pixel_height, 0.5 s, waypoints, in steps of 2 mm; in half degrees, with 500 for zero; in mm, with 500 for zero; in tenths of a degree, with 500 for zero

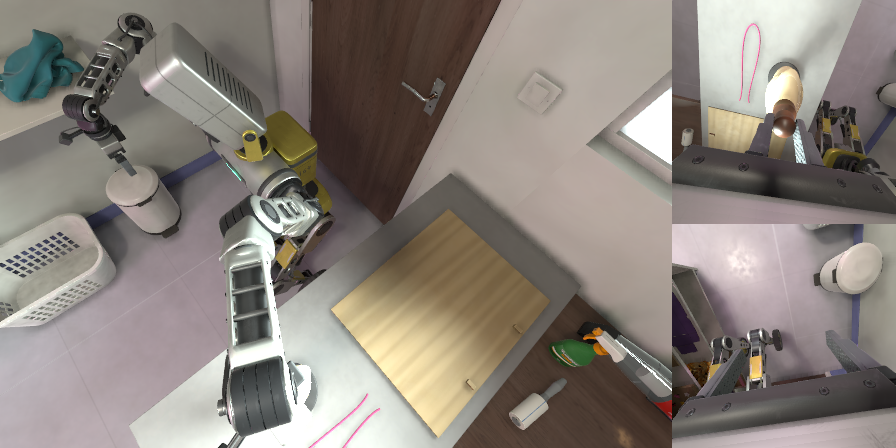R -604 865 642, 0 100 0, -66 0 75, 110. L -47 591 -6, 0 100 0, -67 0 74, 28. Base. Camera 1827, 7 89 45, 100 -8 0

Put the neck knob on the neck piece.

L278393614500500500472 B500500500
